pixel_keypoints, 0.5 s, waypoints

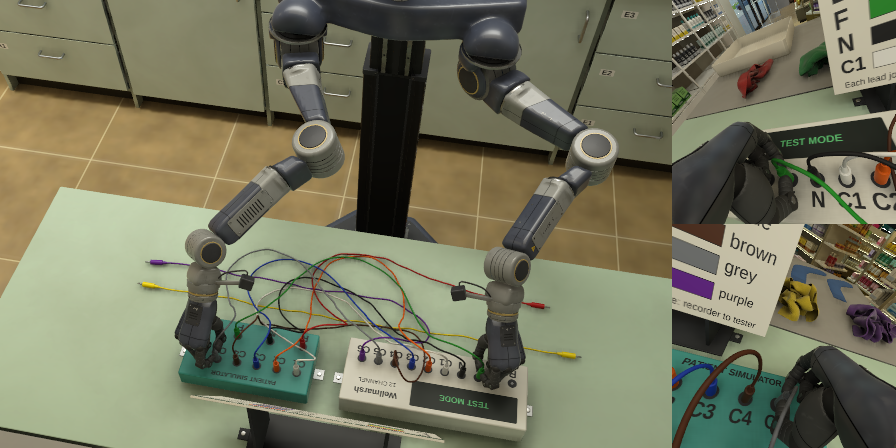R -248 272 1509, 20 68 70, -42 71 -57, 0, tips 18 35 106, 19 58 108, 7 44 65, -9 41 58, -21 40 52. L 290 303 1473, -24 66 71, -24 -75 61, 0, tips 18 -35 106, 18 -58 108, 7 -44 66, -10 -41 58, -21 -40 52. Base. Camera 1427, 1 -61 -80

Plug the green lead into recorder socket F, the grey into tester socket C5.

R361651509383696508379704510t503519489i504482488m500501497r499501499l500502498 L664680509640723508642732511t502481489i504518488m500499497r499499499l500499499 B500500500
